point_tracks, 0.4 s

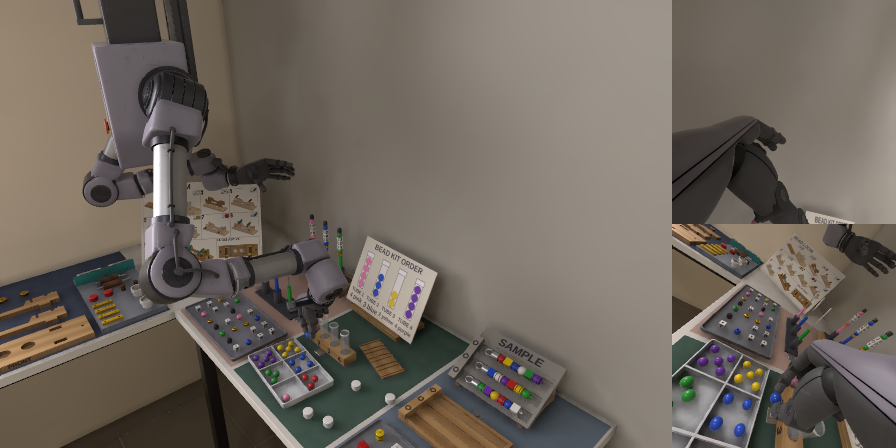R -65 265 1172, 4 91 40, -38 -36 85, 2, tips 14 34 124, 21 58 125, 5 44 67, -12 41 59, -27 37 54. L -181 -142 1454, 76 43 -49, -64 62 -45, 96, tips 15 12 123, 26 -105 124, 5 -106 125, -16 -106 121, -40 -102 103. Base. Camera 1560, -3 -91 -41
0: (305.9, 288.2, 1.124)
1: (310.3, 332.3, 1.163)
2: (307.3, 327.3, 1.182)
3: (0.014, 0.034, 0.124)
4: (0.021, 0.058, 0.125)
5: (0.005, 0.044, 0.067)
6: (-0.012, 0.041, 0.059)
7: (-0.027, 0.037, 0.054)
10: (249.8, 162.5, 1.513)
11: (262.7, 188.0, 1.428)
12: (289.0, 166.1, 1.481)
13: (0.015, 0.012, 0.123)
14: (0.026, -0.105, 0.124)
15: (0.005, -0.106, 0.125)
16: (-0.016, -0.106, 0.121)
17: (-0.040, -0.102, 0.103)
base: (0.000, 0.000, 0.000)

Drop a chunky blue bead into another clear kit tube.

0: (320.6, 270.0, 1.164)
1: (324.1, 312.9, 1.204)
2: (321.3, 308.9, 1.221)
3: (0.016, 0.041, 0.122)
4: (0.021, 0.051, 0.123)
5: (0.005, 0.044, 0.064)
6: (-0.012, 0.042, 0.056)
7: (-0.027, 0.038, 0.053)
10: (249.7, 162.4, 1.513)
11: (262.7, 188.0, 1.429)
12: (288.9, 166.1, 1.481)
